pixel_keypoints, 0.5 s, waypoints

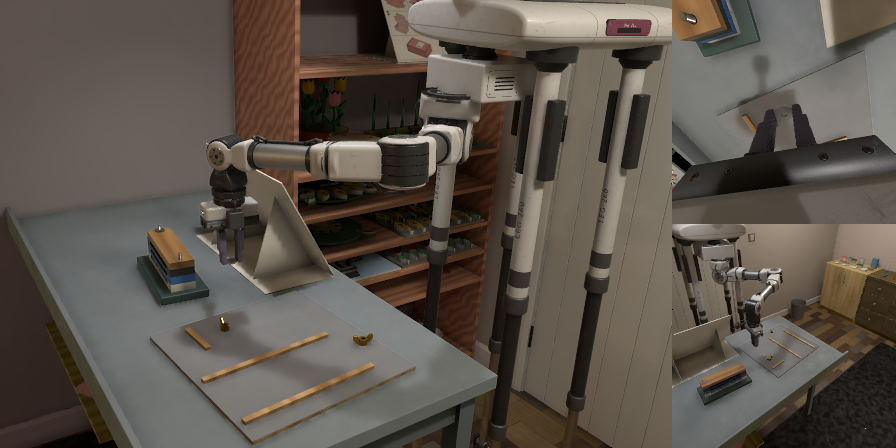R -221 69 1340, -3 94 35, 89 -14 44, 23. Base. Camera 677, 3 -94 -35

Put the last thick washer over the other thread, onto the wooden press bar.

R347447543342527544357523541 B500500500
